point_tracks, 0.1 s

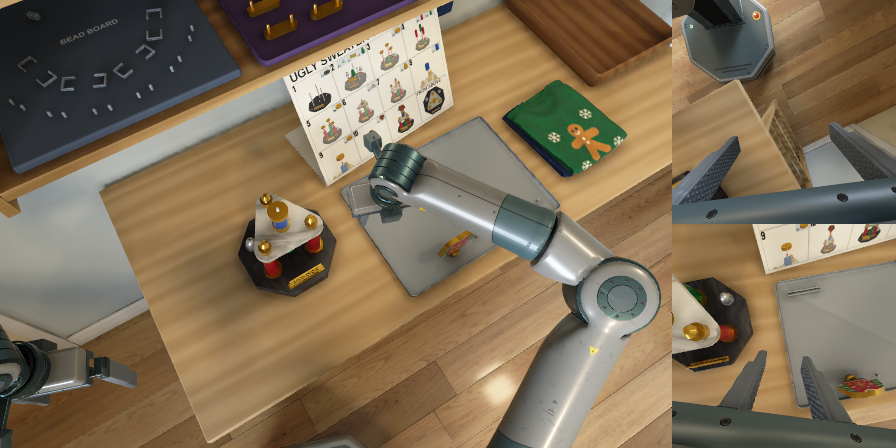R 83 -16 977, -4 24 97, 98 -19 9, 50. L -401 264 778, 1 42 91, -98 18 -7, 128. Base. Camera 1054, -1 -42 -91
0: (384.0, 197.9, 0.861)
1: (359.1, 218.6, 0.974)
2: (392.6, 212.0, 0.980)
10: (44.8, 376.8, 0.669)
11: (39.0, 396.5, 0.773)
12: (132.6, 377.6, 0.784)
base: (0.000, 0.000, 0.000)

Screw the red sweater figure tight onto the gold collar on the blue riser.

0: (411.4, 206.2, 0.872)
1: (378.1, 225.6, 0.980)
2: (406.0, 209.0, 0.996)
10: (45.1, 376.8, 0.669)
11: (39.1, 396.4, 0.773)
12: (132.8, 377.5, 0.784)
